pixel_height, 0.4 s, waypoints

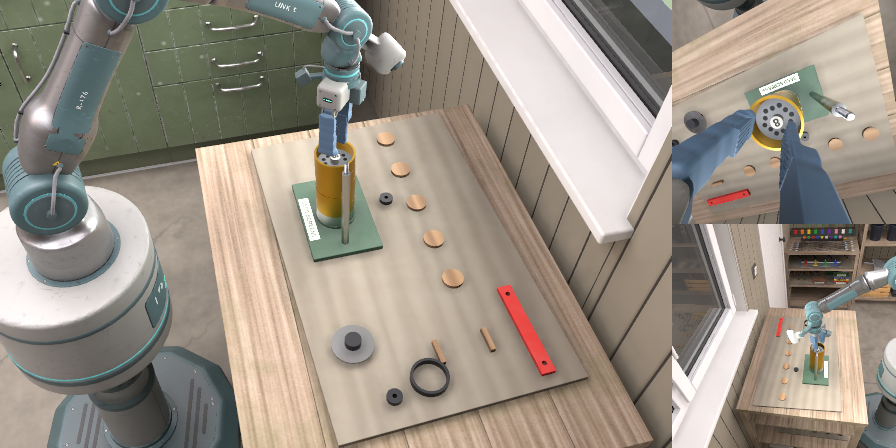R 4 946 1015, -4 99 -9, 40 10 91, 37. Base. Camera 1182, 0 77 64, 100 0 0

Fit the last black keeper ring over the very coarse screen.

R337140230495500504500
